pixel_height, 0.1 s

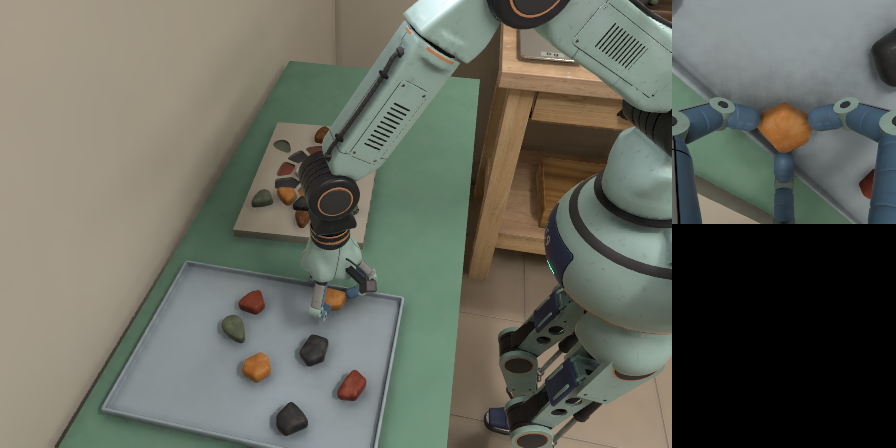R -17 749 603, 0 100 1, -99 1 -14, 43, tips 0 -30 133, 26 15 133, -25 15 133. Base. Camera 765, -1 69 72, 100 1 0

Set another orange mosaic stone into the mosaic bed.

R332297016500500500495t500498500i498498499m503498499
